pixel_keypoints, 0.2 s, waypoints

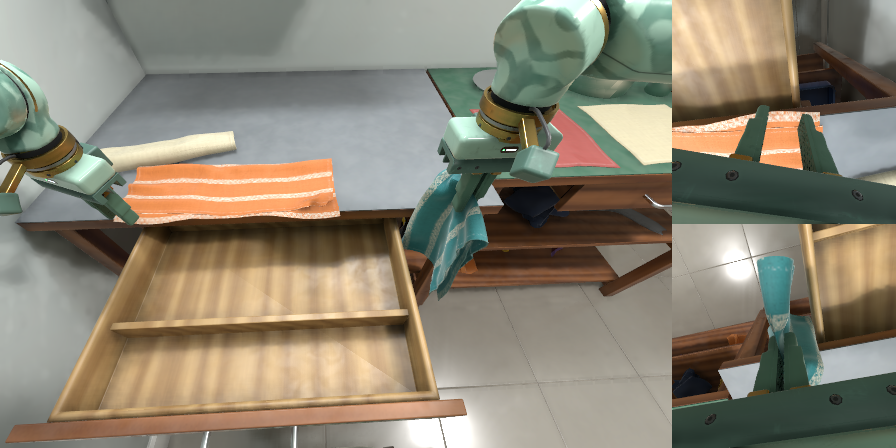R 186 -32 384, 0 63 78, -100 4 -3, 3. L -368 -17 450, 0 55 83, -95 -26 17, 32. Base. Head -3 52. Camera 1163, 0 -61 -79

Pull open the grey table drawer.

R667356497633467499620467499 L223406500272479501296490501 B500500500 E500500
